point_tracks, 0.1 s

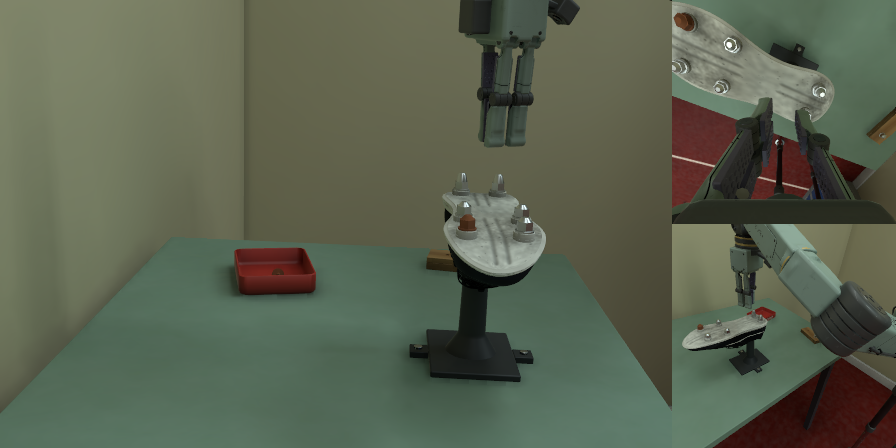R 176 -105 925, -2 97 26, -34 -25 91, 23. Base. Camera 399, 3 -97 -25
0: (504.3, 13.1, 0.894)
1: (506.4, 129.4, 0.905)
2: (486.1, 123.7, 0.944)
base: (0.000, 0.000, 0.000)

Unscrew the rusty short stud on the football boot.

0: (497.6, 2.8, 0.847)
1: (500.4, 125.6, 0.857)
2: (478.0, 120.0, 0.896)
